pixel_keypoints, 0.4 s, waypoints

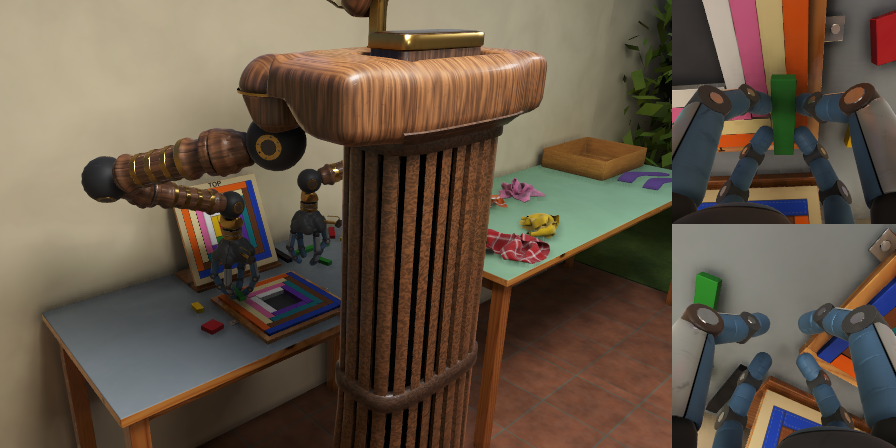R -99 116 2050, -4 92 39, -87 16 -47, 48, tips 0 -34 179, 34 0 178, 0 34 178, -33 0 179. L -314 207 1819, -1 93 36, -15 35 -92, 36, tips 0 28 178, 28 0 178, 1 -27 178, -27 0 177. Base. Camera 1715, 1 -93 -36

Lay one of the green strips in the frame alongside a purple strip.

R482492528489537522474538531t500500500i500500500m499500500r500500500 L432545507432601511434592503t500498499i497503499m497503499r503498499 B500500500
